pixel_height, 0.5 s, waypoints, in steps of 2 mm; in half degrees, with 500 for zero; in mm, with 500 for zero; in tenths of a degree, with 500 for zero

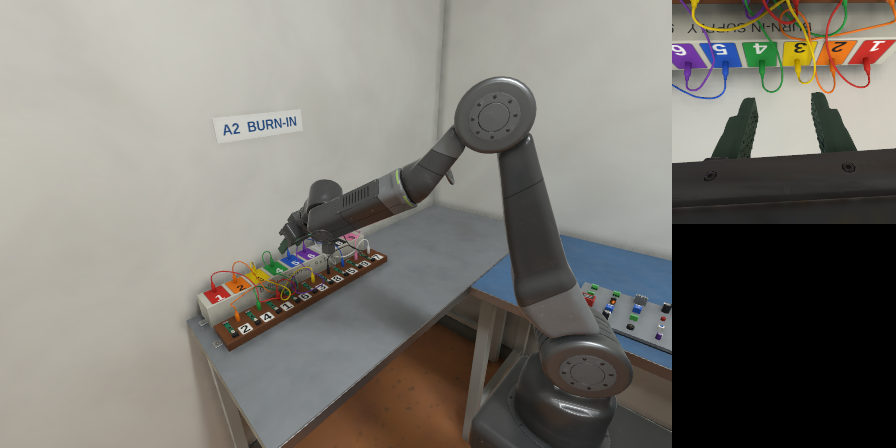R -154 376 757, -51 71 48, -68 0 -74, 45. Base. Camera 1406, -3 39 92, 100 7 0

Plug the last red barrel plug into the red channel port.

R326255518500524501500 B500500500
